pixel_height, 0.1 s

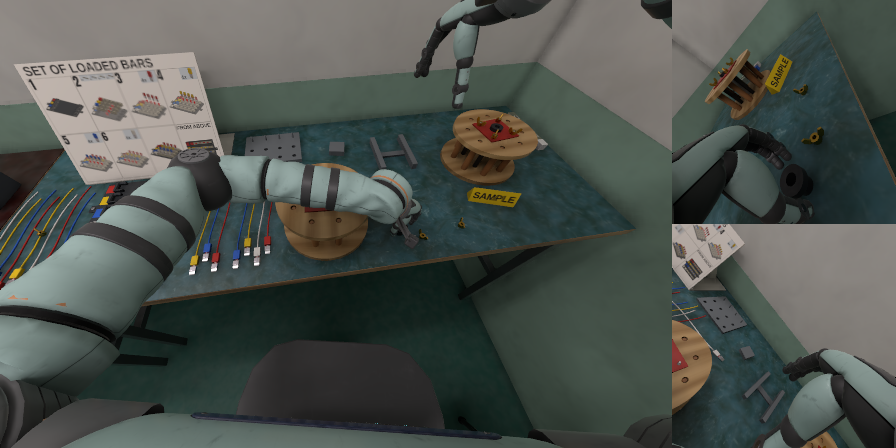R 153 166 361, 0 100 0, -29 0 96, 81, tips 13 -11 103, 20 89 104, 6 90 105. L 159 467 302, 0 100 1, -75 0 -66, 46, tips 13 -10 105, 20 -69 105, 5 -69 105. Base. Head 3 49. Camera 497, -1 83 55, 100 1 0

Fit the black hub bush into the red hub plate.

R438083332t500500500i500499500m500499500 L400225031500500500497t500497500i500503500m500503500 B500500500
